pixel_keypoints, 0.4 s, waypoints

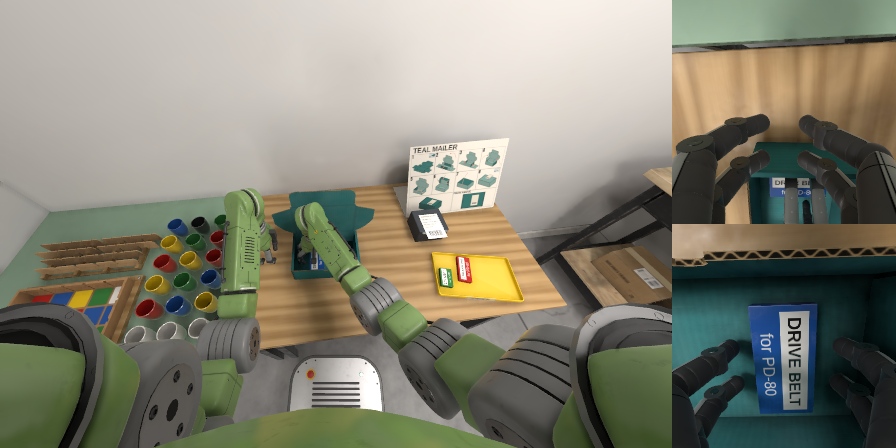R -74 127 866, 0 58 81, -100 5 -3, 80, tips 19 -46 147, 18 51 147, -18 51 147, -18 -46 147. L -228 100 761, 0 58 81, -5 -81 58, 24, tips 19 20 147, 18 -20 146, -18 -20 147, -18 21 147. Base. Head 0 54. Camera 803, 0 -58 -81

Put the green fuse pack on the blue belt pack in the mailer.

R483507426500533435469535434t500498500i500498500m500497500r500497500 L423514499433532503432553496t500500500i500499500m500500501r500500500 B500500500 E504499
